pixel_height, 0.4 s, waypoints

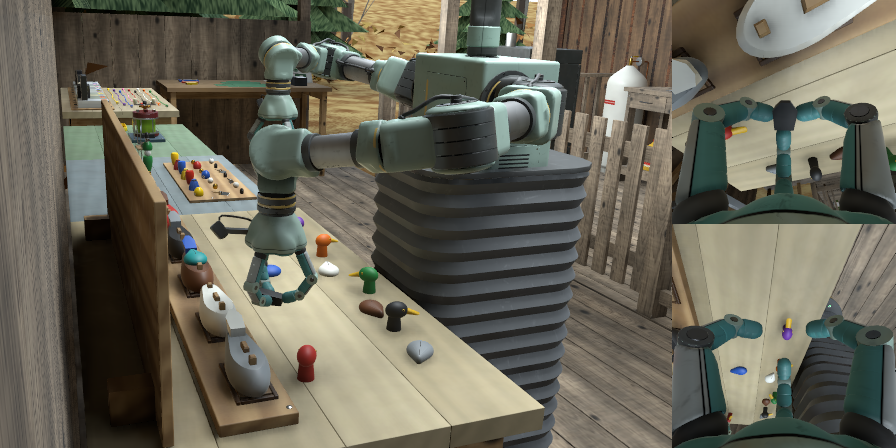R -131 323 1682, 1 100 0, 100 -1 5, 54, tips 0 -34 135, 30 17 136, -30 18 137. L -82 435 1032, -1 100 0, -47 0 88, 25, tips 0 22 132, 18 -10 132, -16 -10 132. Base. Camera 507, 1 28 96, 100 -4 0

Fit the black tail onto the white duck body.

R276155184500500500501t500500500i500501500m500500500 L229277090502589502497t500499500i498502499m501500500 B500500500
